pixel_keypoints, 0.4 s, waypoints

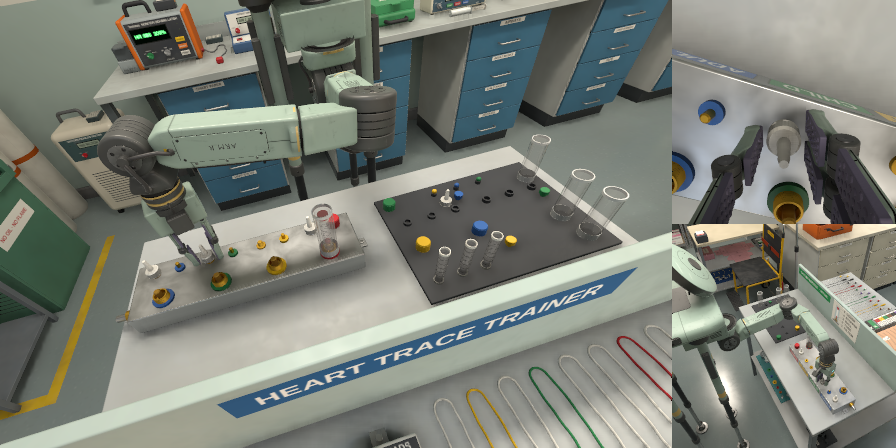R -268 57 616, 12 69 71, 84 -45 30, 33. Base. Camera 521, -11 -69 -71

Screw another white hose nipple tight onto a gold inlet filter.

R340476499363556483374525516 B500500500
